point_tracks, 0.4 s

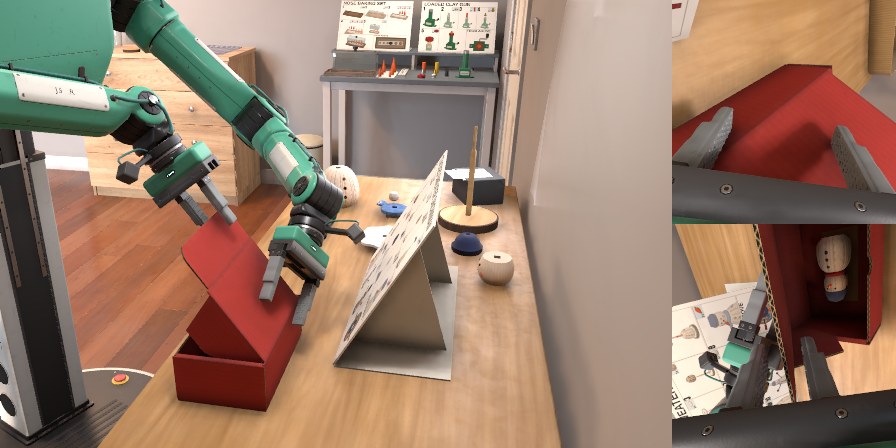R -186 -1 1008, 58 79 19, -79 49 37, 30. L -84 134 1022, -25 87 -43, -47 -50 -73, 88. Base. Camera 615, 0 -93 -38
0: (170.8, 161.4, 0.984)
1: (229.8, 214.3, 0.998)
2: (207.1, 229.8, 1.017)
10: (303.0, 240.4, 1.074)
11: (264.5, 291.5, 0.982)
12: (300.1, 318.5, 1.061)
base: (0.000, 0.000, 0.000)

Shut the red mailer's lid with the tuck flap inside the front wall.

0: (170.5, 161.7, 0.985)
1: (223.1, 218.9, 1.004)
2: (214.0, 225.2, 1.012)
10: (303.2, 240.4, 1.074)
11: (264.7, 291.4, 0.983)
12: (300.2, 318.5, 1.062)
